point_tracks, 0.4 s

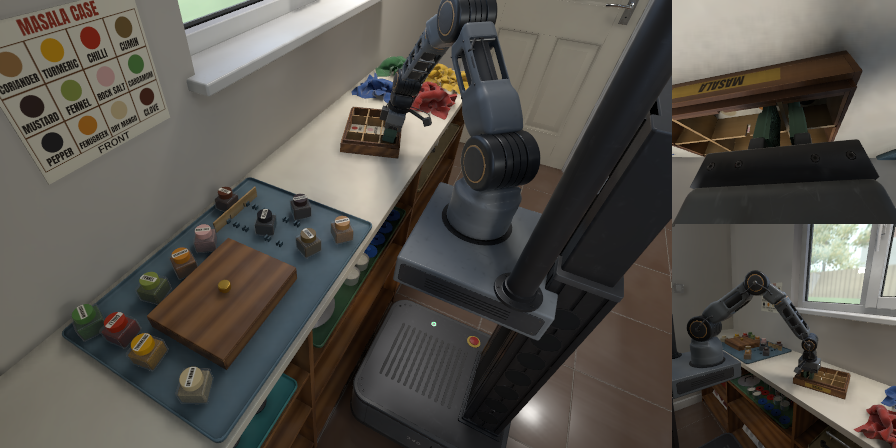R 176 -291 1275, -19 69 70, -18 68 -72, 14. Base. Camera 703, 2 -72 -69
0: (399.0, 102.3, 1.191)
1: (388.3, 132.6, 1.287)
2: (387.5, 137.9, 1.262)
base: (0.000, 0.000, 0.000)

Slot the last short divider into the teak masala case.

0: (399.1, 91.8, 1.159)
1: (388.2, 123.7, 1.255)
2: (387.5, 129.0, 1.230)
